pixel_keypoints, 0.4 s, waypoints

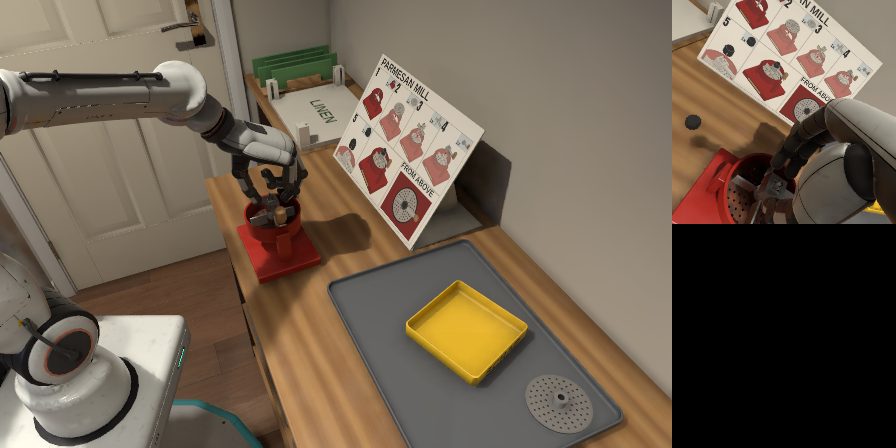R -134 -63 1034, 3 76 65, 92 -27 28, 35, tips 21 38 177, 34 94 178, 8 94 178, -14 57 94, -30 55 85. Camera 786, -4 -75 -66

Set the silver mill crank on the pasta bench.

R428385507421465506449454508t500500500i500500500r500500500l500500499
